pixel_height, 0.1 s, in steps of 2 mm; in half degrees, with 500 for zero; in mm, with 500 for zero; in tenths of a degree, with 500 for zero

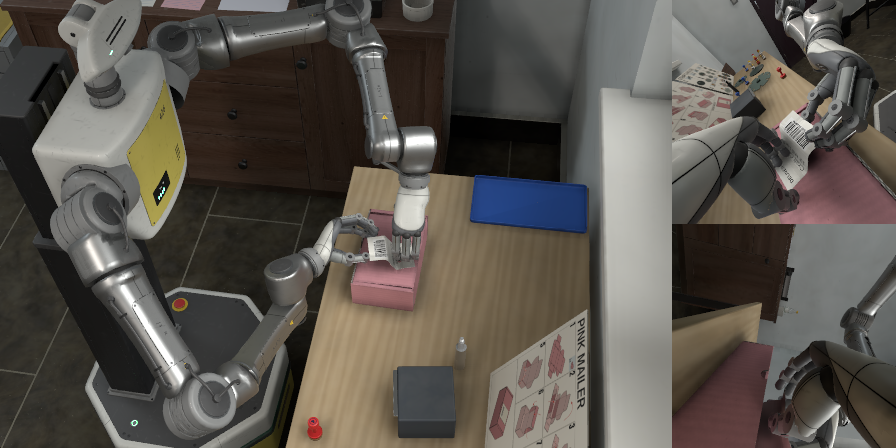R -15 1419 1161, 92 36 15, -5 -25 97, 33, tips 14 21 135, 25 70 136, 7 70 135, -12 70 131. L 61 1426 1166, 3 99 10, 17 -11 98, 45, tips 14 -22 134, 26 -87 136, 6 -80 136, -11 -79 131. Base. Camera 2259, -5 76 65, 100 6 0

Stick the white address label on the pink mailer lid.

R369242420500500500474t503525494i499489496m500495498r500500500 L402244410504500500504t500500500i502494501m500498501 B500500500
